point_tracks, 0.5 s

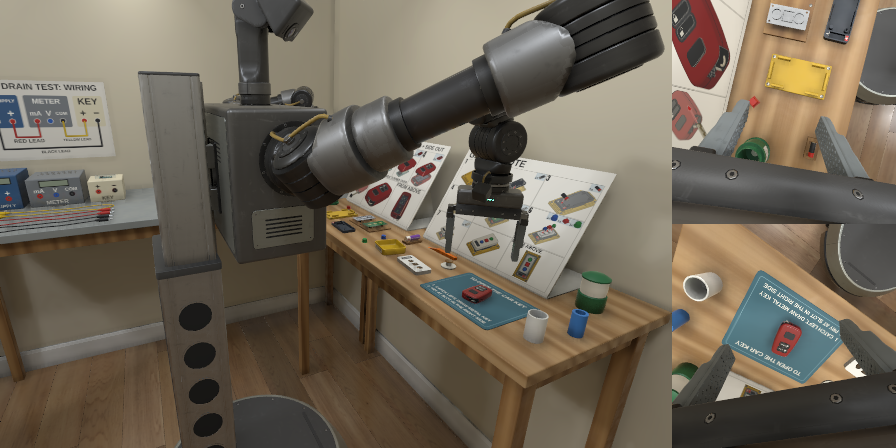R 281 50 737, -1 95 32, -95 -11 29, 110. L -20 -193 1404, 33 94 -1, -87 30 -39, 70. Base. Camera 412, 2 -95 -32
0: (488.8, 188.4, 0.699)
1: (516.5, 253.5, 0.718)
2: (445.2, 244.8, 0.755)
10: (318.8, 140.0, 1.406)
11: (318.7, 173.6, 1.386)
12: (340.0, 167.7, 1.422)
base: (0.000, 0.000, 0.000)

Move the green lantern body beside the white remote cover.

0: (489.0, 188.5, 0.699)
1: (516.6, 253.6, 0.718)
2: (445.3, 244.8, 0.755)
10: (313.1, 148.2, 1.522)
11: (317.0, 177.1, 1.482)
12: (332.9, 173.5, 1.543)
